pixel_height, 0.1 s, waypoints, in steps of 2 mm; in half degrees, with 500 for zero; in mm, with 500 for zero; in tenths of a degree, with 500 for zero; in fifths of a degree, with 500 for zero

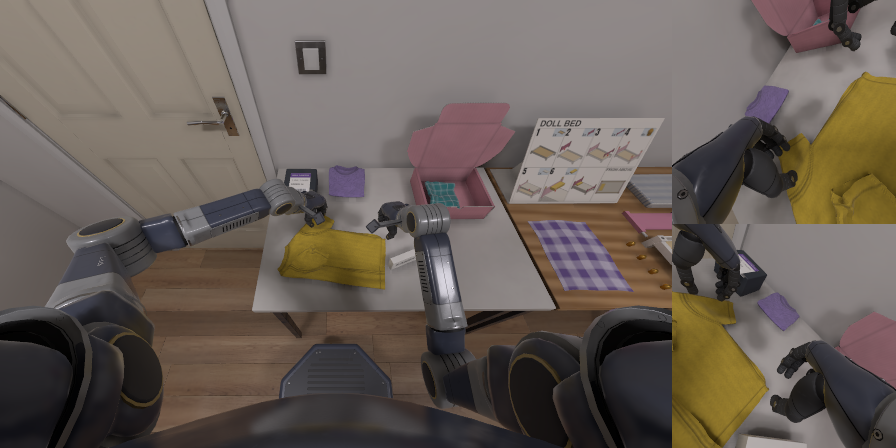R 153 594 379, 0 100 0, -16 0 99, 33, tips 15 23 124, 23 71 125, 7 71 125, -10 40 66, -21 39 59. L -65 628 439, -1 100 -1, -56 -2 -83, 31, tips 15 -24 124, 21 -70 126, 4 -70 125, -13 -70 122, -28 -72 109. Base. Head 0 56. Camera 1487, 0 83 56, 100 0 0

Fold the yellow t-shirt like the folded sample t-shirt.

R385228447500500500499t500500500i500500500m500500500r500500499l500500499 L315216431501504499503t500502500i500498500m500498500r500498500l500498500 B500501500 E499500
